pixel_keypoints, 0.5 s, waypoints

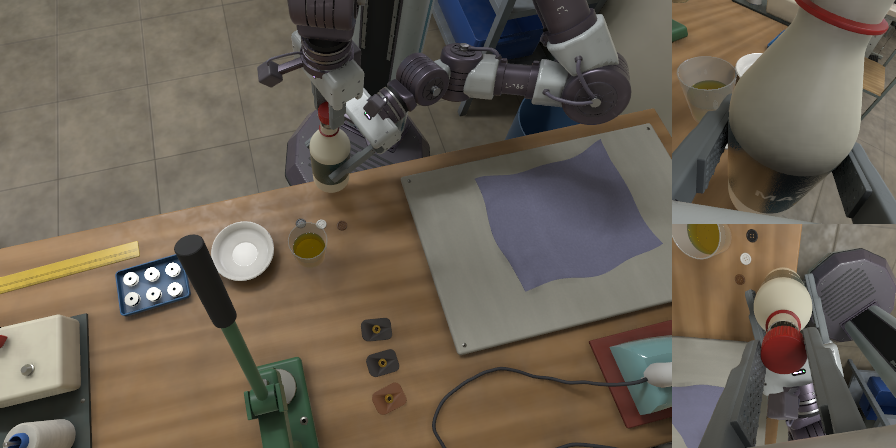R -11 -171 705, 1 37 93, -55 -77 31, 32. L -26 -115 813, -78 61 13, -55 -77 32, 70. Camera 841, -1 -37 -93

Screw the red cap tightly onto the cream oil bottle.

R490270523498359523485333517 L537342500474381497497428502
